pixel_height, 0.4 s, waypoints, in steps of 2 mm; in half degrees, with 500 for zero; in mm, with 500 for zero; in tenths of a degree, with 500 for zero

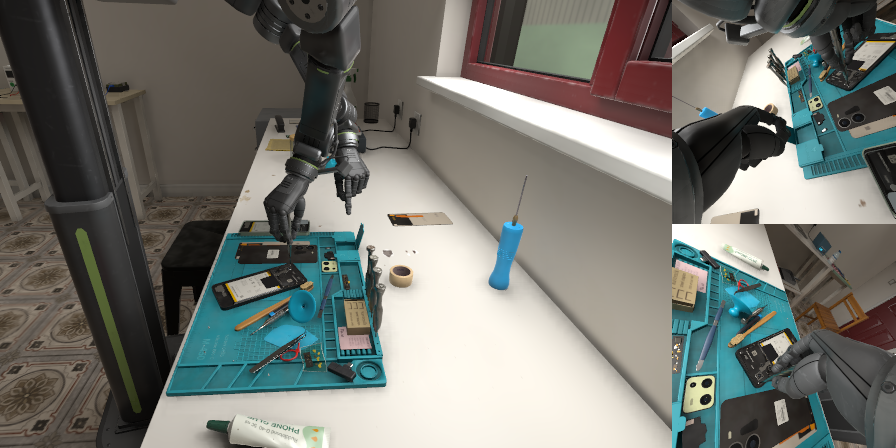R -82 356 644, 1 100 3, -61 3 -79, 3, tips 12 32 104, 20 47 106, 5 48 105, -8 34 52, -18 34 47. L 26 338 781, -6 100 -1, -38 -1 92, 0, tips 28 -65 79, 24 -89 104, 5 -33 54, -8 -32 49, -18 -31 46. Base. Camera 1180, 1 45 89, 100 -2 0

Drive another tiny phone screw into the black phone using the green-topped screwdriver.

R289236411500514500497t501504499i500498500m500499500r500500500l500500500 L343200421t500500500i500497498m500500500r500500500l500500500 B500500500
